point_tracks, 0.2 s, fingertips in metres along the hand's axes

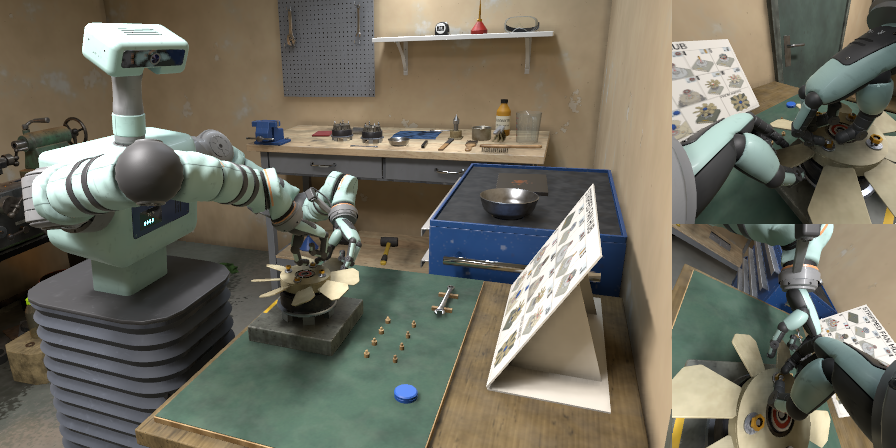R -48 86 1138, 3 95 31, 90 -16 40, 5, tips 14 27 90, 15 51 92, 6 38 53. L -4 92 1165, -43 89 -18, -70 -20 68, 20, tips 13 -16 105, 12 -62 106, 5 -36 62. Base. Camera 583, -4 -95 -32
0: (309.1, 208.7, 1.101)
1: (306.1, 265.8, 1.133)
2: (317.2, 263.5, 1.143)
3 thumb: (0.014, 0.027, 0.090)
4 index: (0.015, 0.051, 0.092)
5 middle: (0.006, 0.038, 0.053)
10: (357.1, 216.3, 1.186)
11: (326.5, 264.3, 1.179)
12: (339.8, 269.2, 1.152)
13 thumb: (0.013, -0.016, 0.105)
14 index: (0.012, -0.062, 0.106)
15 middle: (0.005, -0.036, 0.062)
base: (0.000, 0.000, 0.000)

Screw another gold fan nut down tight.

0: (309.5, 209.0, 1.100)
1: (308.0, 266.8, 1.129)
2: (316.6, 262.8, 1.148)
3 thumb: (0.014, 0.026, 0.090)
4 index: (0.014, 0.053, 0.092)
5 middle: (0.006, 0.038, 0.054)
10: (357.2, 216.3, 1.187)
11: (326.9, 264.4, 1.178)
12: (339.4, 269.0, 1.153)
13 thumb: (0.013, -0.017, 0.105)
14 index: (0.012, -0.059, 0.106)
15 middle: (0.005, -0.037, 0.061)
